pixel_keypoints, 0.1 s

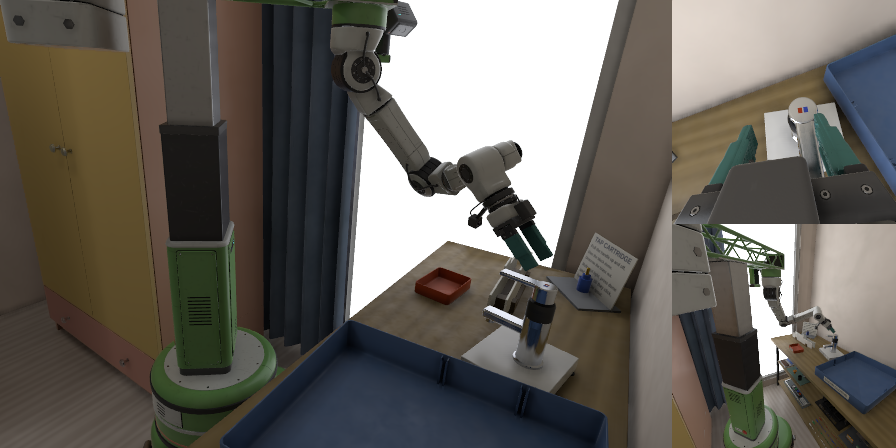R 412 70 854, 45 86 -23, -72 20 -67, 68. Base. Camera 582, 5 -94 -34

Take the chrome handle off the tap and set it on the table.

R663483488703551488685568488 B500500500
